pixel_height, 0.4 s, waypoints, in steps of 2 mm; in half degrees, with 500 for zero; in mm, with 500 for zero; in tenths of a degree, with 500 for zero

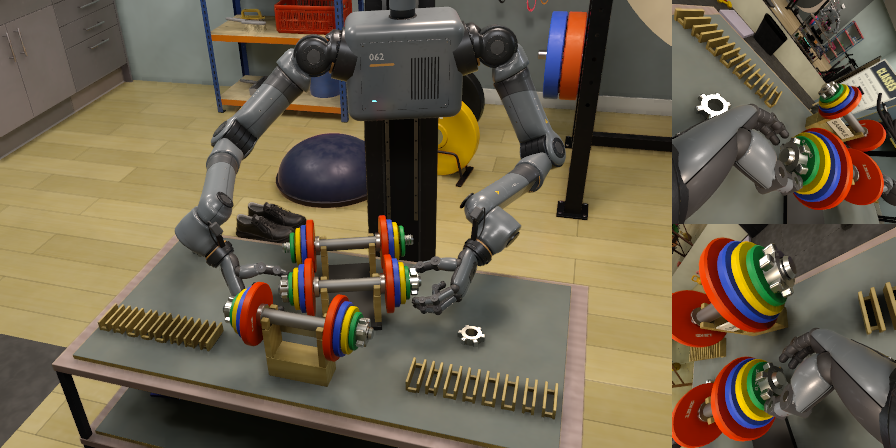R -172 878 1152, 96 28 5, -18 72 -67, 58, tips 18 9 124, 27 83 124, 6 84 124, -13 40 66. L 118 879 1150, -97 22 5, -5 -42 91, 57, tips 16 -9 124, 27 -83 124, 6 -83 125, -13 -40 67. Base. Camera 1727, -3 53 85, 100 6 0

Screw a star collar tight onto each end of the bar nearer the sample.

R279292423500500500498t500503499i500500500m500501500r500501499 L416286424500499501498t499498499i500500500m500499500r500500500 B500500500
